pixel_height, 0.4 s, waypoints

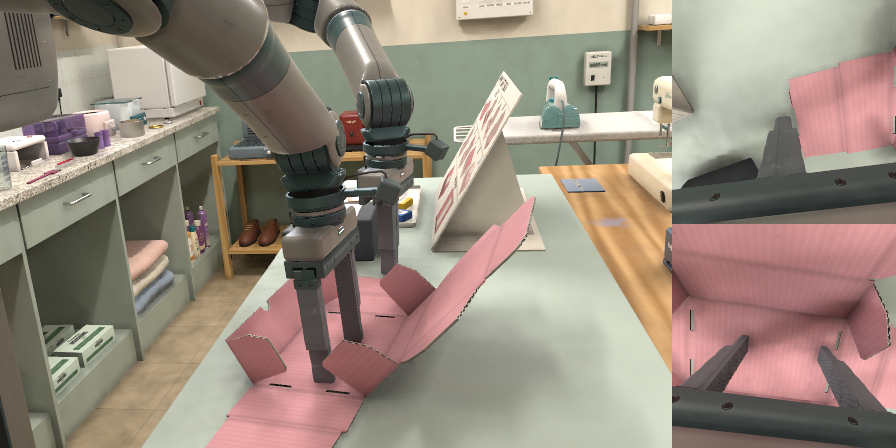R -24 390 763, 7 100 -2, -33 0 -94, 99. L 59 388 1036, -2 100 1, -39 0 -92, 0. Base. Camera 406, -2 29 96, 100 7 0

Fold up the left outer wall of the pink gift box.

R338360000500500499501 L388273008500500500500 B500500500
